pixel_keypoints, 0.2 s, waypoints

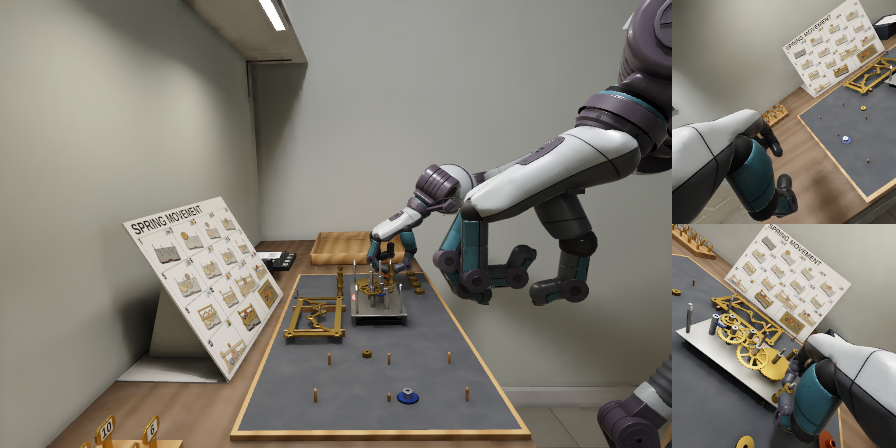R 134 124 1032, -3 98 18, -100 -1 -8, 2, tips 24 40 133, 27 70 135, 9 56 78. L 169 79 393, 3 99 16, 99 -1 -11, 19, tips 24 -31 133, 25 -85 135, 9 -55 93. Base. Camera 357, -3 -99 -16

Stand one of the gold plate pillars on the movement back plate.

R554503500555572500549572500t500501500i500498499m500500500 L678434500697620499651620500t500501500i501501500m500500500 B500500500
